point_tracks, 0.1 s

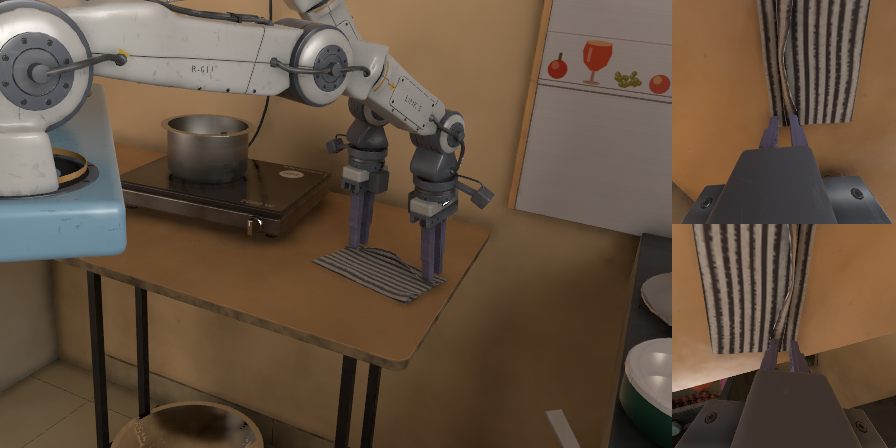R 160 75 1128, 4 89 46, 66 -37 66, 16. L 41 26 1229, -8 93 36, -65 23 -72, 16. Camera 488, 8 -93 -36
0: (433.5, 203.1, 1.073)
1: (425.1, 272.8, 1.116)
2: (437.3, 264.0, 1.140)
10: (364.2, 173.8, 1.186)
11: (351.6, 239.5, 1.216)
12: (364.0, 234.8, 1.242)

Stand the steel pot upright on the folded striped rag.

0: (436.9, 200.9, 1.081)
1: (433.3, 267.8, 1.133)
2: (445.1, 257.4, 1.155)
10: (372.7, 169.4, 1.201)
11: (360.0, 234.5, 1.232)
12: (372.1, 229.9, 1.258)
